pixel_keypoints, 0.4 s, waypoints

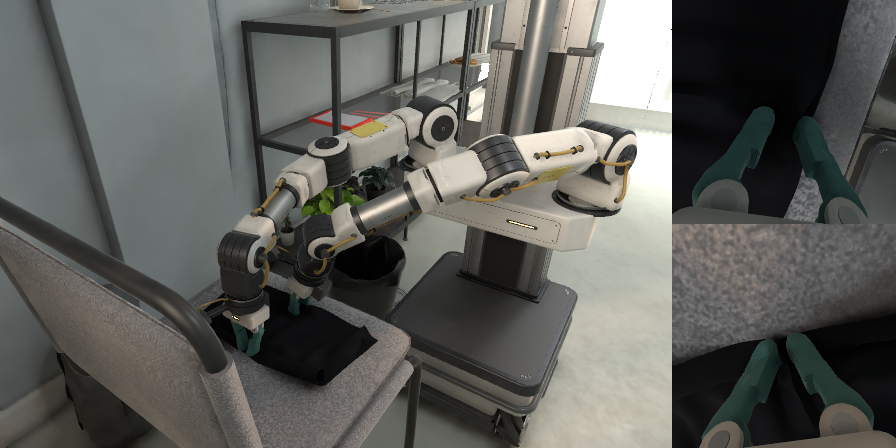R -161 222 859, -3 90 44, -81 -27 51, 6. L -74 161 953, -26 71 65, 58 -43 70, 16. Camera 1075, -2 -87 -49

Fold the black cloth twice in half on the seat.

R408599501418686499406676503 L475562501466614498458626504
